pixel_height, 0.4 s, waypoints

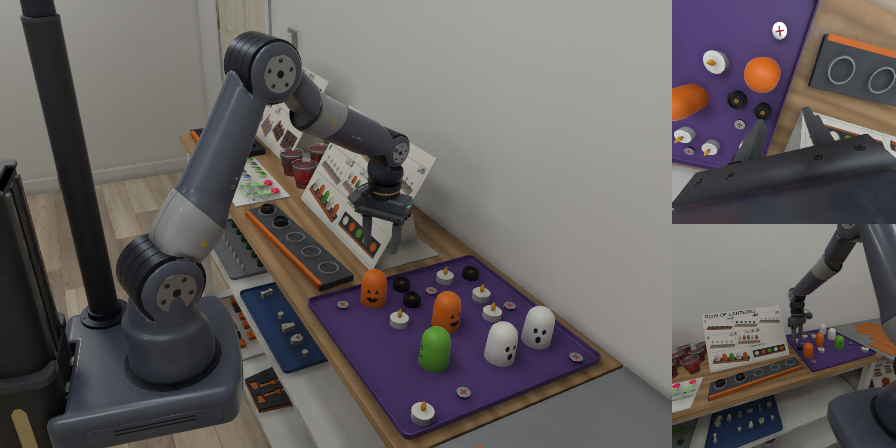R 111 627 1047, 0 100 1, -87 0 49, 54. Base. Camera 738, 1 48 87, 100 -2 0

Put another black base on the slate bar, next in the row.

R410267089500488499500 B500500500
